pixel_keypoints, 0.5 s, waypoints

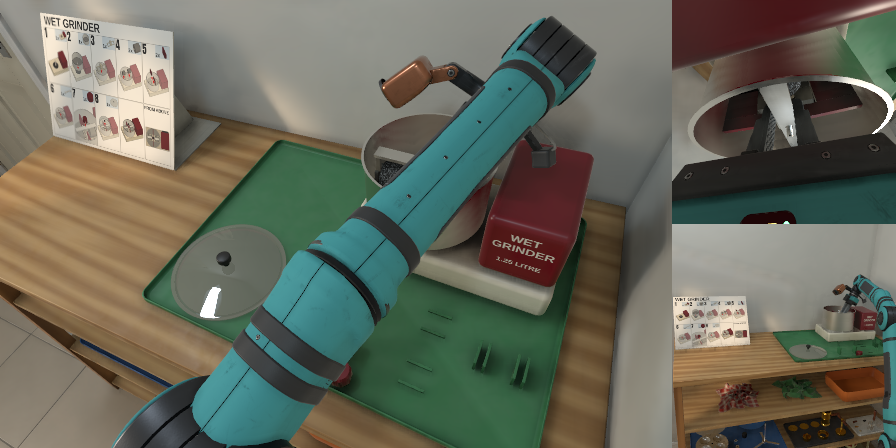R 178 -88 714, -31 44 84, -47 70 -54, 23. Base. Camera 667, -10 -65 -75

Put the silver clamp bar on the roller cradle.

R654345502616400508603435494
